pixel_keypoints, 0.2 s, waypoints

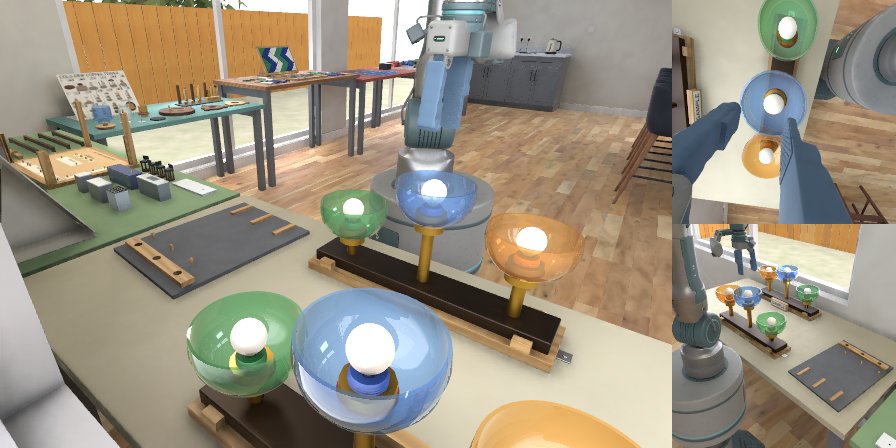R 188 -171 663, -1 90 43, 69 -31 65, 53. Base. Camera 484, 1 -90 -44

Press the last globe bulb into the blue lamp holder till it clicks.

done
